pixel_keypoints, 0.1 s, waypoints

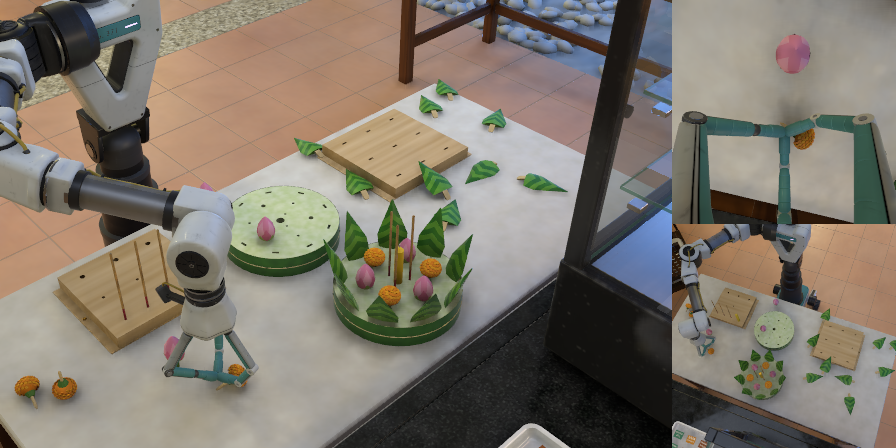R -190 262 1355, 1 78 62, 85 -33 40, 0, tips 0 -4 167, 5 4 168, -6 4 167. Base. Camera 1056, -1 -78 -62

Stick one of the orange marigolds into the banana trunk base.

R376669505378750505389743504t500504499i497498498m502499498
